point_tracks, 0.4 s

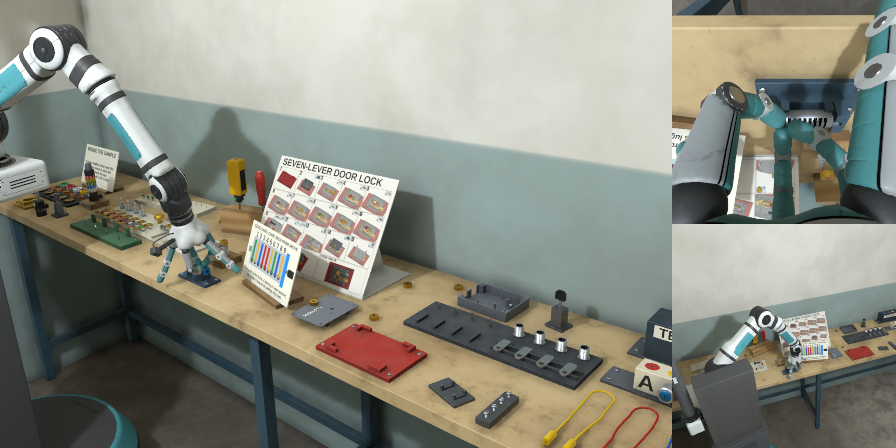R -345 115 1764, 22 83 51, 10 -54 83, 7, tips 0 -11 132, 104 -34 137, 7 9 132, -8 8 132, -104 -34 137. Base. Camera 750, -5 -94 -35
0: (185.8, 229.0, 1.703)
1: (199.7, 270.5, 1.753)
2: (202.4, 264.4, 1.775)
3: (0.000, -0.011, 0.132)
4: (0.104, -0.034, 0.137)
5: (0.007, 0.009, 0.132)
6: (-0.008, 0.008, 0.132)
7: (-0.104, -0.034, 0.137)
base: (0.000, 0.000, 0.000)

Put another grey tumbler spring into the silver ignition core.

0: (185.4, 219.0, 1.700)
1: (199.3, 261.0, 1.750)
2: (202.0, 254.8, 1.772)
3: (0.000, -0.012, 0.132)
4: (0.113, -0.037, 0.129)
6: (-0.007, 0.009, 0.133)
7: (-0.110, -0.036, 0.131)
